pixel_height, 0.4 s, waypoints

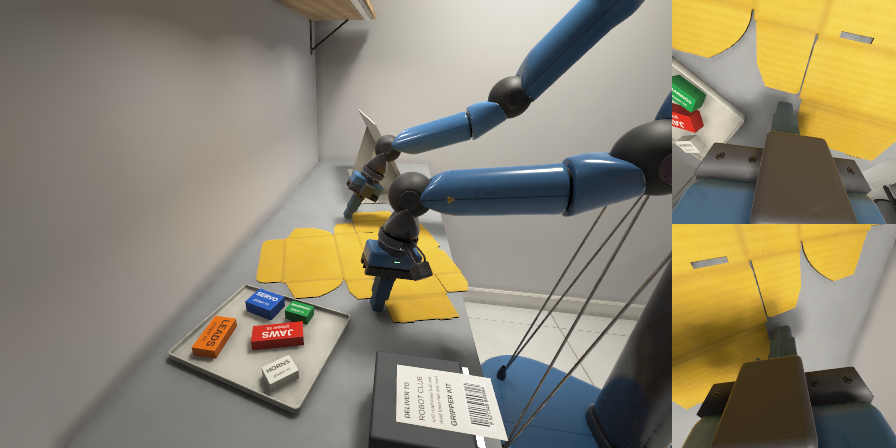R 36 400 901, -49 87 -6, -86 -50 -10, 0. L 79 409 498, -20 98 -3, 97 21 11, 0. Base. Camera 423, 0 44 90, 100 0 0

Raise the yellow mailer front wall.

R348216011500500500500 L376303009500500500500 B500500500
